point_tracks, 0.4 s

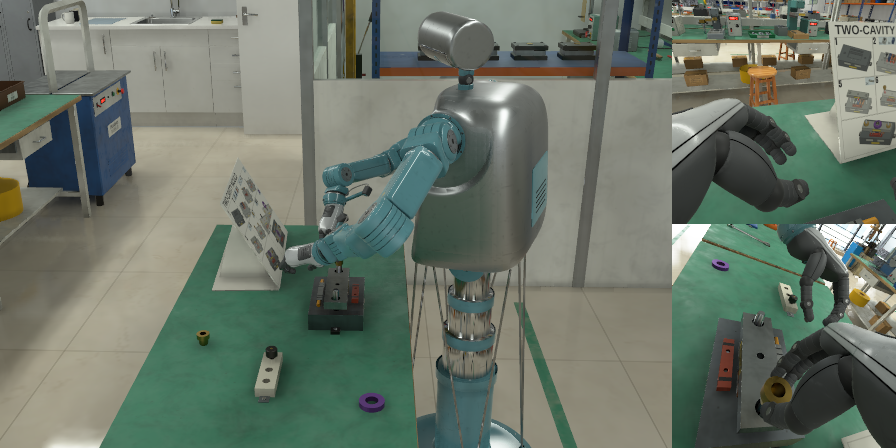R 7 84 2076, 24 95 21, -55 31 -77, 25, tips 15 27 124, 24 66 125, 7 67 125. L -88 111 1955, 0 42 91, 100 -1 1, 29, tips 15 -25 124, 23 -68 125, 7 -69 125. Base. Camera 983, -1 -93 -38
0: (326.9, 211.8, 2.051)
1: (342.0, 250.9, 2.094)
2: (332.9, 256.6, 2.059)
3: (0.015, 0.027, 0.124)
4: (0.024, 0.066, 0.125)
5: (0.007, 0.067, 0.125)
10: (298.6, 248.1, 1.846)
11: (310.1, 266.1, 1.955)
12: (291.1, 266.3, 1.955)
13: (0.015, -0.025, 0.124)
14: (0.023, -0.068, 0.125)
15: (0.007, -0.069, 0.125)
base: (0.000, 0.000, 0.000)

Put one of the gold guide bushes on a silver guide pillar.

0: (327.1, 218.6, 2.058)
1: (340.7, 258.4, 2.095)
2: (334.5, 262.3, 2.072)
3: (0.016, 0.038, 0.121)
4: (0.023, 0.060, 0.123)
5: (0.007, 0.061, 0.123)
10: (298.5, 248.0, 1.846)
11: (310.0, 266.0, 1.955)
12: (291.1, 266.3, 1.955)
15: (0.006, -0.068, 0.125)
